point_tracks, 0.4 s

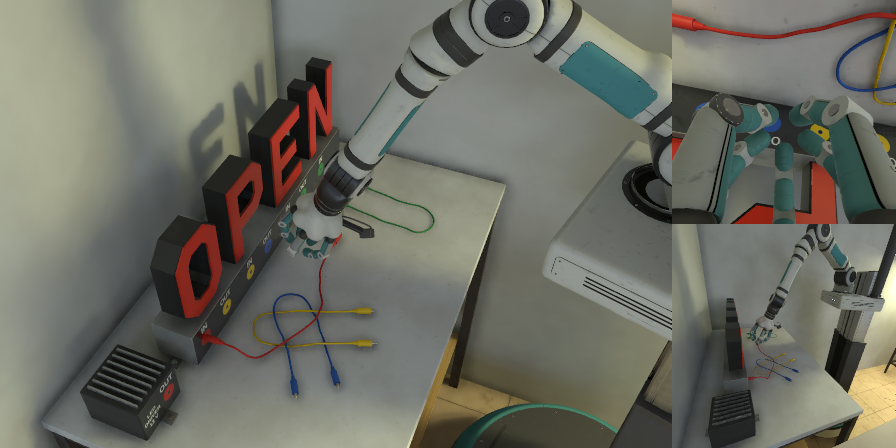R -70 37 1414, -37 50 78, -87 11 -48, 27, tips 0 -22 146, 20 -6 145, 13 17 145, -12 17 146, -20 -6 145. Base. Camera 1117, 0 -72 -70
0: (321.2, 210.7, 1.320)
1: (310.6, 239.7, 1.426)
2: (289.9, 242.5, 1.403)
3: (0.000, -0.022, 0.146)
4: (0.020, -0.006, 0.145)
5: (0.013, 0.017, 0.145)
6: (-0.012, 0.017, 0.146)
7: (-0.020, -0.006, 0.145)
base: (0.000, 0.000, 0.000)

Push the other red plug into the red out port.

0: (325.6, 192.7, 1.357)
1: (326.2, 222.7, 1.465)
2: (303.9, 223.3, 1.453)
3: (0.000, -0.023, 0.147)
4: (0.022, -0.007, 0.147)
5: (0.014, 0.019, 0.146)
6: (-0.013, 0.018, 0.147)
7: (-0.022, -0.007, 0.147)
